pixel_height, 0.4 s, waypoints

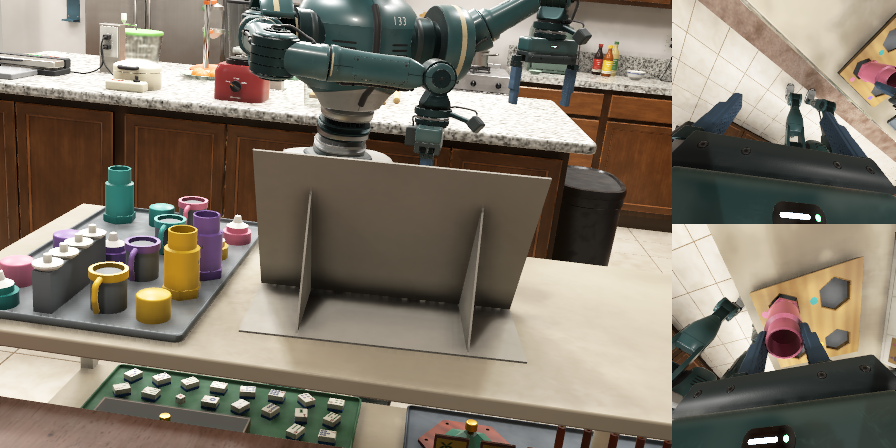R 197 351 1436, -1 100 -1, -19 -1 -98, 44. L 430 184 1576, 0 100 0, -96 0 -29, 110. Base. Camera 494, 2 29 96, 100 -8 0

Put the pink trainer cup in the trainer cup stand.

R422190134500500500490 B500500500
